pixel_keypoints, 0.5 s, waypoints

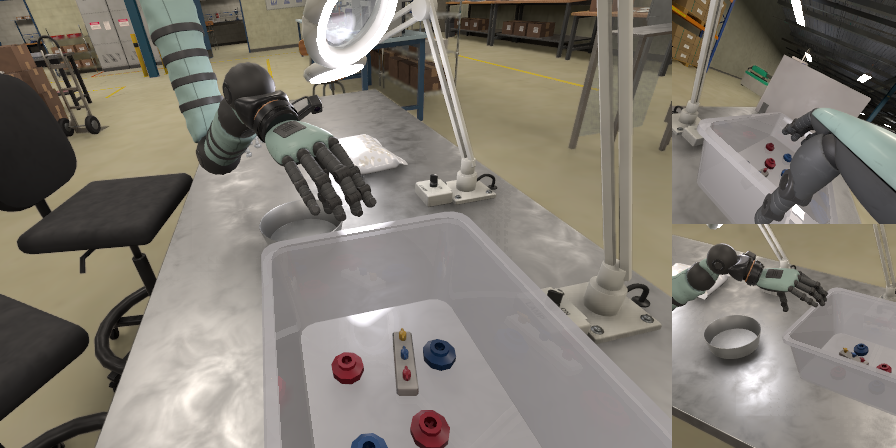R 9 -26 493, 42 89 16, 36 0 -93, 96, tips 15 -12 123, 26 105 124, 5 106 125, -16 106 122, -40 102 103. Base. Camera 418, -9 -85 -52

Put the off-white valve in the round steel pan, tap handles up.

R496327298519475347554492296m500500500 B500500500
